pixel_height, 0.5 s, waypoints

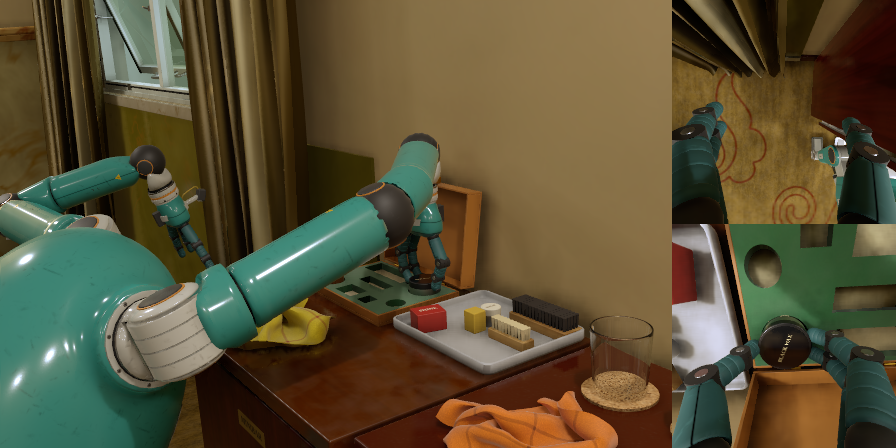R 129 475 1339, 0 100 0, -52 -1 86, 50, tips 0 -34 145, 12 33 146, -12 33 146. L -339 479 1594, 29 94 17, 51 0 -86, 126, tips 0 75 145, 12 -74 147, -12 -74 147. Base. Camera 520, -2 26 97, 100 7 0

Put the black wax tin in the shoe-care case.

R423280040500500500485t500514497i500489498m500488498 B500500500
